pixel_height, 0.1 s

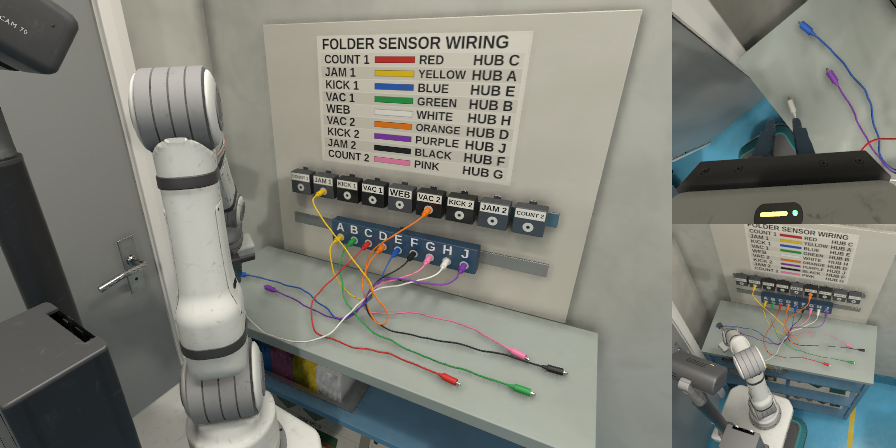R -272 544 861, -15 94 29, 89 0 45, 24. Base. Camera 671, -1 43 90, 100 3 0

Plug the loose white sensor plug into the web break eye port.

R231293080501485501500 B500500500
